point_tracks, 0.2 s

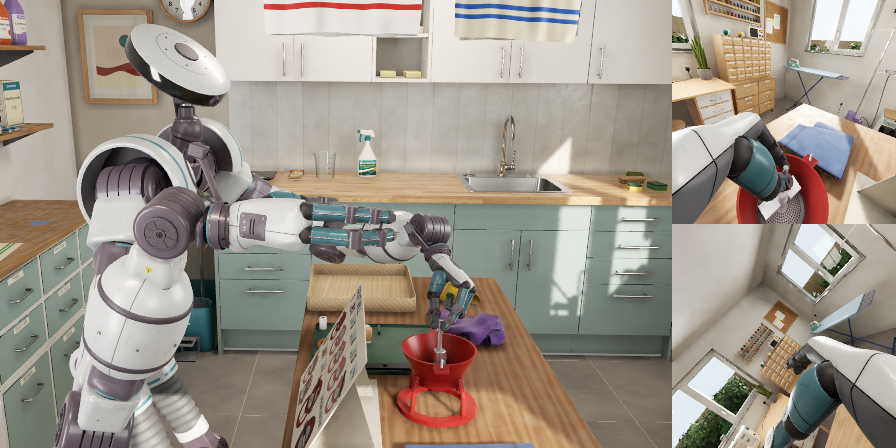R 25 -15 906, 87 -6 50, 50 20 -84, 119, tips 21 -14 152, 30 130 154, 6 130 155. L 241 225 1497, -34 91 -25, -81 -14 57, 0, tips 21 -46 153, 24 -71 155, 9 -55 79. Base. Camera 1612, 1 -97 -26
0: (273.7, 217.7, 0.846)
1: (328.2, 203.7, 0.965)
2: (380.9, 222.5, 0.847)
3: (0.021, -0.014, 0.152)
4: (0.030, 0.130, 0.154)
5: (0.006, 0.130, 0.155)
10: (455.6, 272.8, 1.527)
11: (436.4, 320.5, 1.503)
12: (444.3, 322.5, 1.492)
13: (0.021, -0.046, 0.153)
14: (0.024, -0.071, 0.155)
15: (0.009, -0.055, 0.079)
base: (0.000, 0.000, 0.000)

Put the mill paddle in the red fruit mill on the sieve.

0: (273.6, 217.6, 0.847)
1: (328.0, 203.5, 0.965)
2: (380.7, 222.3, 0.848)
10: (455.4, 272.6, 1.528)
11: (436.3, 320.3, 1.504)
12: (444.2, 322.3, 1.492)
13: (0.025, -0.059, 0.149)
14: (0.026, -0.057, 0.150)
15: (0.009, -0.056, 0.078)
